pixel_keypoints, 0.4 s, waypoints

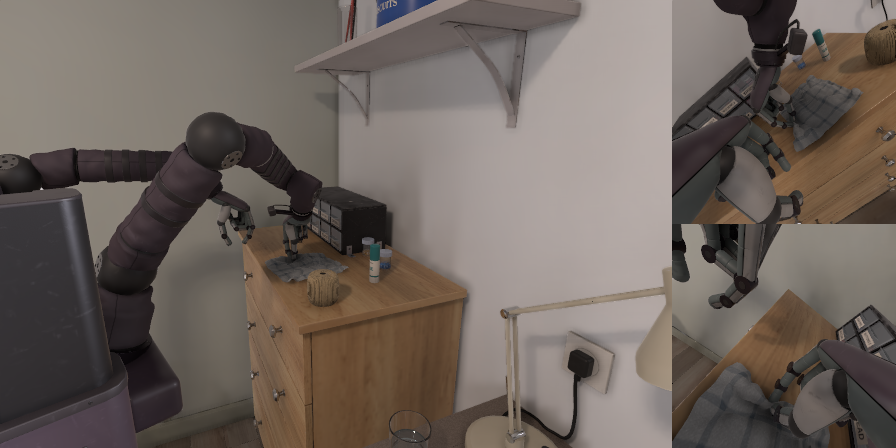R -132 96 1141, 1 97 26, -36 -24 90, 0, tips 14 37 140, 22 46 141, 7 38 65, -9 37 57, -23 35 52. L -290 48 1094, 0 97 26, -93 10 -36, 14, tips 15 -21 139, 15 -64 141, 7 -35 80, -9 -33 70, -22 -31 62. Camera 410, 0 -97 -26

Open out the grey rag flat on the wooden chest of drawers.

R454493503t503517494i497483491m500500500r500500500l500500500 L398463500397524501404522498t499501501i500500500m500500500r500500500l500500500
